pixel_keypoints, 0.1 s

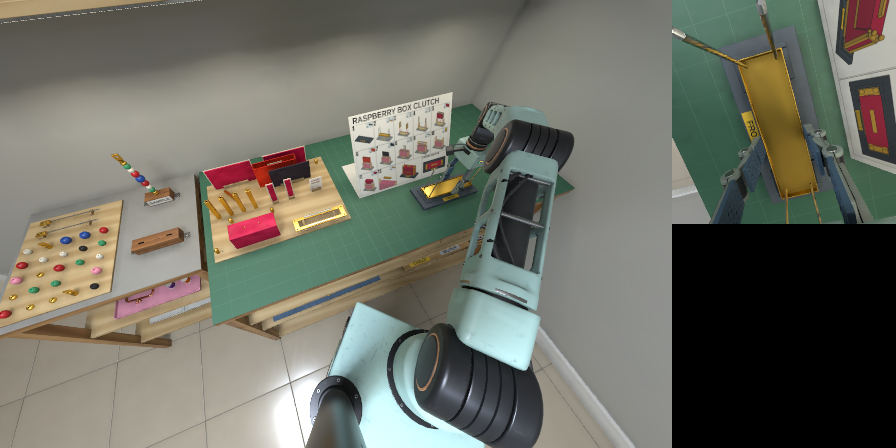R 451 -161 880, -1 52 86, -35 -80 48, 55. Base. Camera 721, 0 -52 -85

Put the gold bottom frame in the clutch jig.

R628404504618447507608429500
